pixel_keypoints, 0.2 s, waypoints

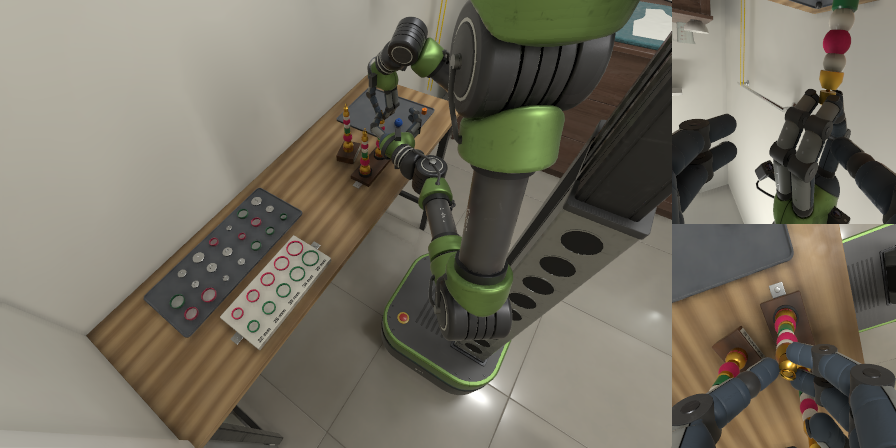R 131 -325 964, 8 56 82, 66 59 -47, 6, tips 0 -12 145, 12 10 147, -12 11 147. L 164 -298 919, 7 -83 56, -99 -1 11, 71, tips 0 45 146, 12 -44 146, -12 -43 147. Base. Camera 1629, -8 -56 -82

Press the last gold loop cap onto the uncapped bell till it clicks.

R546274500542330498546334502t500505498i500497499m500496498 L562379507542335506578333506t500500500i500500500m500500500 B500499500
